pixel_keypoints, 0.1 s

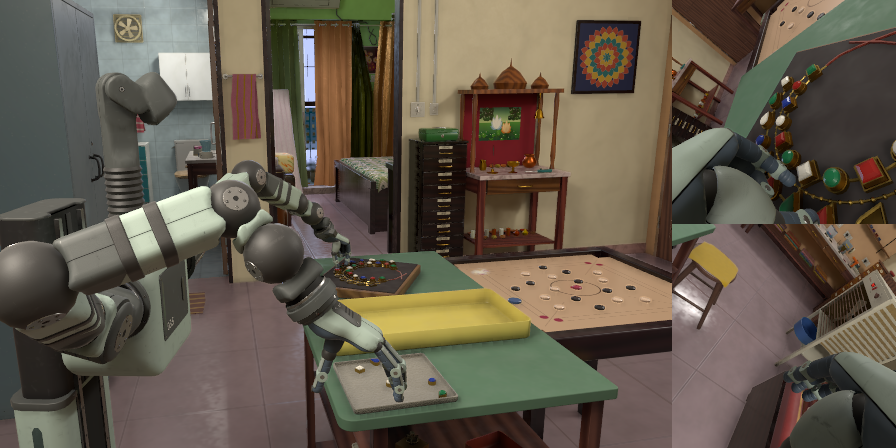R 27 203 720, 1 97 23, 100 0 -5, 81, tips 13 -10 103, 18 89 104, 3 90 105, -11 90 102. L 18 125 1818, 7 98 17, -71 17 -68, 14, tips 13 -21 105, 13 -58 105, 5 -36 62, -8 -34 55. Base. Camera 595, -1 -97 -23

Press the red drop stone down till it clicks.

R520605499 L502506501502562503507560499t499499500i500501500m500500500r500500500 B500500500
